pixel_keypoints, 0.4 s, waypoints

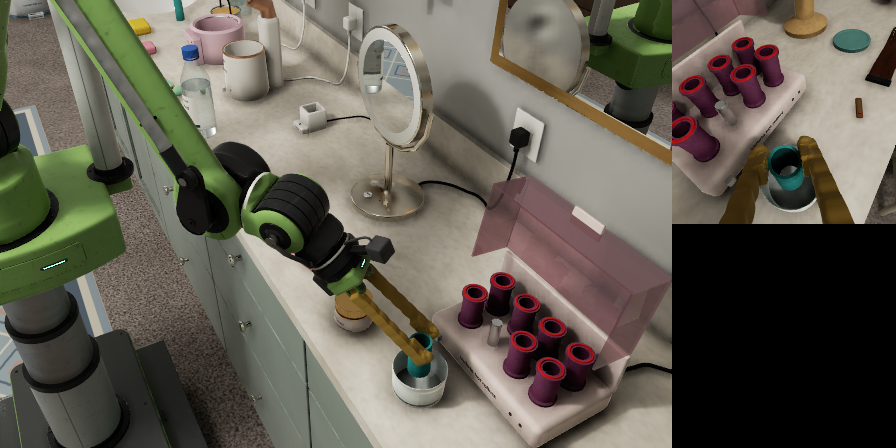R 118 160 842, 68 68 28, -30 60 -74, 29. Camera 758, -1 -77 -63

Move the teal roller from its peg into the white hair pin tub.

R527615526588679522581715527
